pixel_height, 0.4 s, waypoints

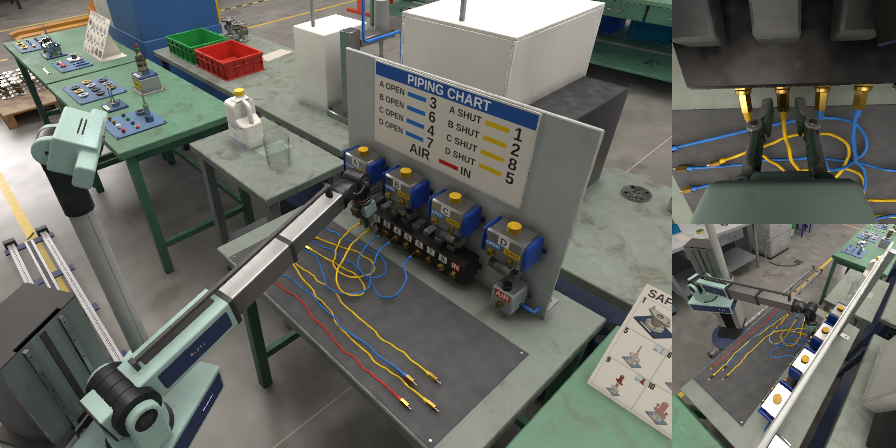R 75 1054 1365, 20 96 18, 65 0 -76, 28. Base. Camera 1125, -3 61 80, 100 4 0

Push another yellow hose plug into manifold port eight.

R366221126500517500500 B500500500
